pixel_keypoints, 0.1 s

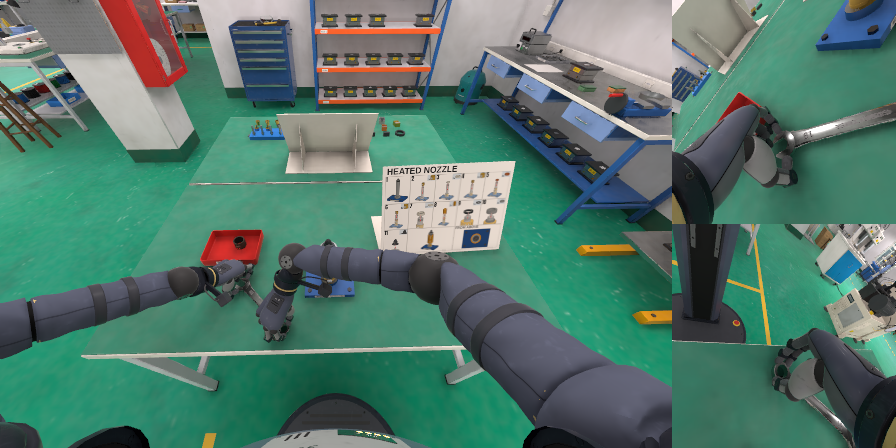R -141 284 639, 0 67 74, -53 63 -57, 19, tips 15 28 124, 25 61 125, 6 64 125, -10 41 57, -21 40 53. L -293 194 743, 1 65 76, -45 69 -57, 24, tips 16 -20 107, 17 -73 107, 7 -45 63, -10 -42 56, -22 -42 51. Base. Head 0 48. Camera 680, 0 -67 -74

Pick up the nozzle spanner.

R438627490450648485444660498t503525491i497488495m499487494r499501499l500500500 L392558490403594497409582486t501485496i502513495m500500500r500500500l500500500 B500500500
